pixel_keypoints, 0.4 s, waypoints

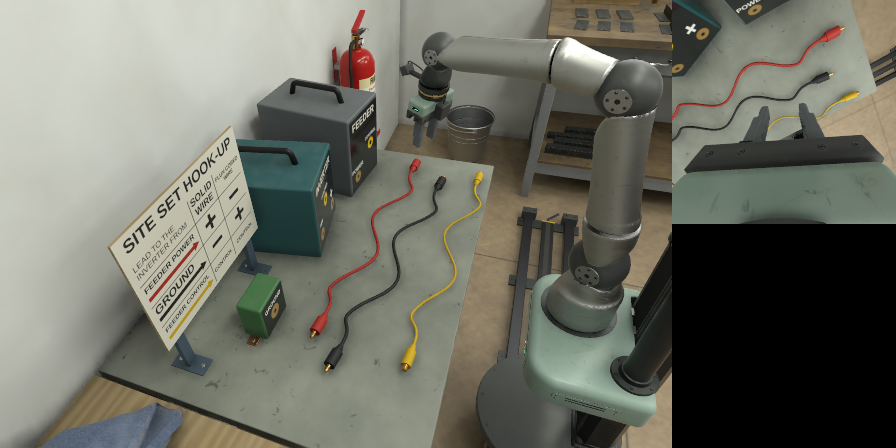R 217 -213 1143, -1 67 74, 73 -50 47, 42. Base. Camera 857, -7 -74 -67

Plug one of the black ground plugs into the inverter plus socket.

R600335540580392553602383538 B500500500
